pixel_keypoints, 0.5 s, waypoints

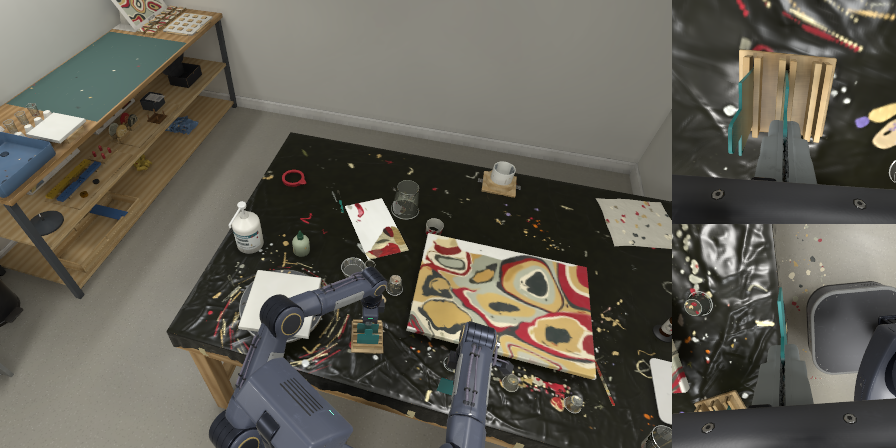R 330 417 1208, 0 68 74, -30 70 -64, 2. L 109 323 1502, 0 68 73, 4 -73 68, 2. Base. Camera 1441, -1 -68 -74

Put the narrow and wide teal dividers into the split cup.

R631699500622726498621733502 L531591452529621453529626457 B500500500
